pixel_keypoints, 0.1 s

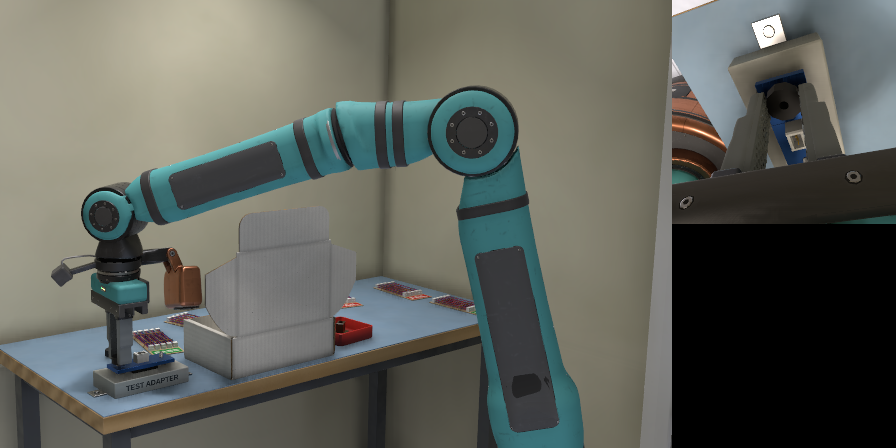R -336 202 1415, -2 99 17, -59 -14 79, 23. Camera 498, 2 -99 -17

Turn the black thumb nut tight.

R283579500292699496277684504
